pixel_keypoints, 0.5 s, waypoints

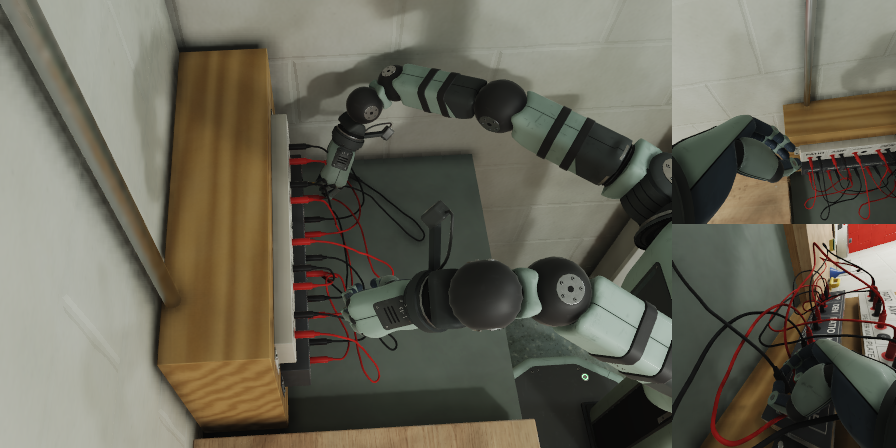R -25 -79 1455, -45 33 83, -12 90 -42, 2, tips 13 28 91, 15 47 93, 5 38 53, -9 36 46. L 39 78 850, -8 -13 99, 90 -44 1, 9, tips 13 -29 105, 18 -50 105, 3 -50 105, -10 -51 102. Base. Camera 1363, -1 -50 -87

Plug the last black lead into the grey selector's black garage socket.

R515407500488437500487447501t502508497i501492496m500499501r500500500 L543632500542586500518604500t500500500i500499500m500500500r500499500 B500500500
